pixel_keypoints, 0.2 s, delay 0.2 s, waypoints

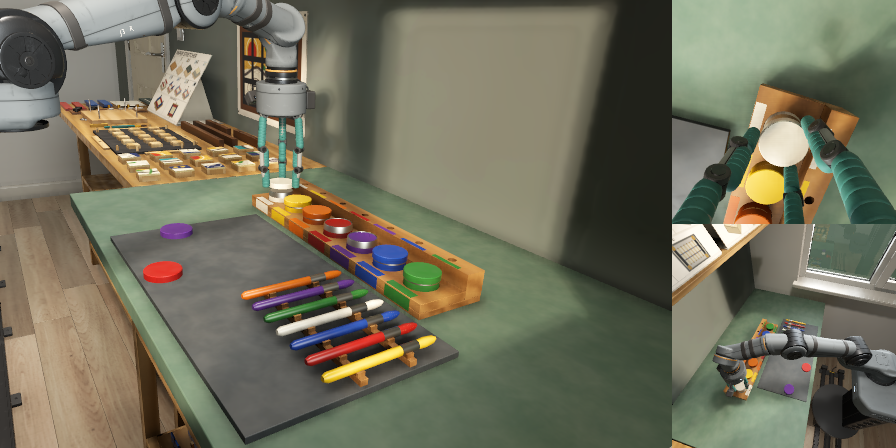R -116 -96 1094, -4 93 36, -4 -36 93, 54. Base. Camera 1158, 5 -94 -34

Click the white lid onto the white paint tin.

R445356504444446508445434500 B500500500
